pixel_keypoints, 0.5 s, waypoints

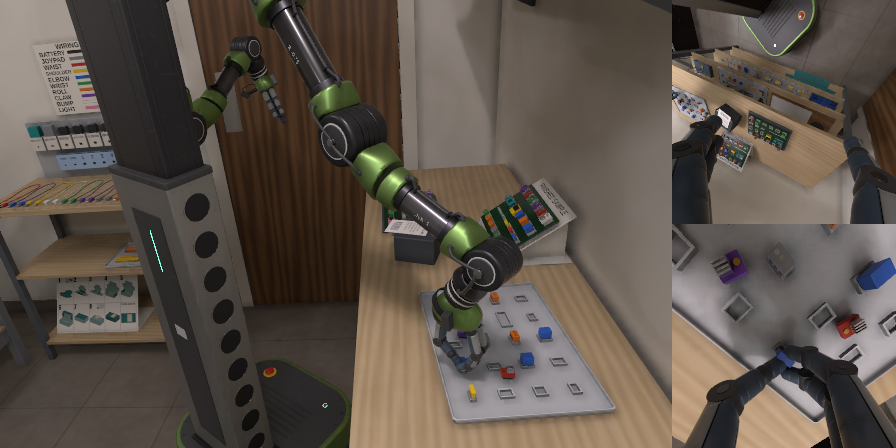R 235 258 895, 18 91 38, 78 11 -61, 0, tips 0 -6 144, 12 8 147, -12 3 144. L -182 -355 1576, 45 89 9, -2 -9 100, 126, tips 0 75 145, 12 -74 147, -12 -74 147. Base. Camera 679, -10 -89 -44

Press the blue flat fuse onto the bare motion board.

R612585510618666502628668504t500508496i500489495m500496498 L428289500446343500442334500 B500500500
